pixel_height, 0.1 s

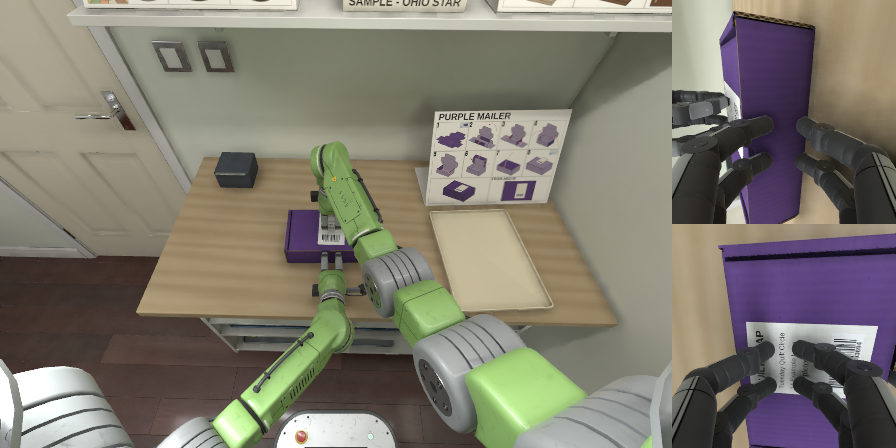R -13 694 541, -1 99 13, 1 13 -99, 14, tips 18 -15 147, 18 15 147, -18 16 147, -18 -15 146. L -11 740 421, -2 44 90, 1 90 -44, 19, tips 18 18 147, 18 -17 146, -18 -18 146, -18 19 147. Base. Head 0 53. Camera 780, 0 80 60, 100 0 0

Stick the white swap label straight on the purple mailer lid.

R331229075500500500513t500501500i500513504m500511503r500500500 L331262039500500500504t500500500i500496501m500499500r500500500 B500500500
